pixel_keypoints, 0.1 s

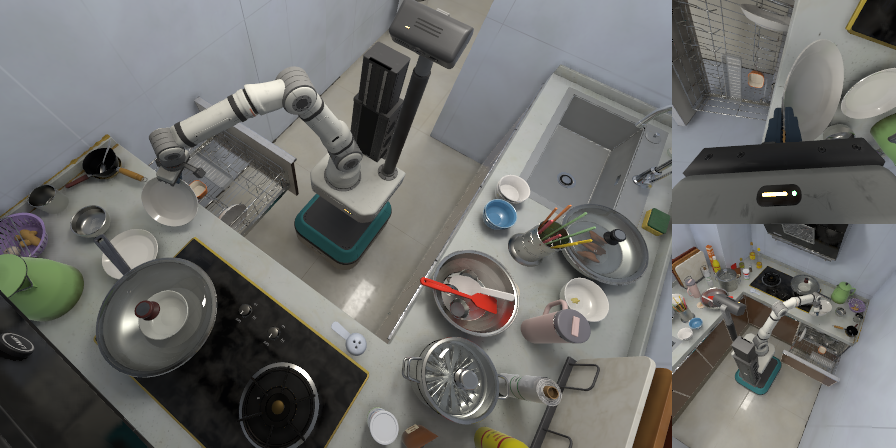R -526 -150 1008, -35 27 90, -28 88 -38, 3. Base. Camera 1857, 3 -40 -92

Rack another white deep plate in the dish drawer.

R349394503351411501350416506 B500500500
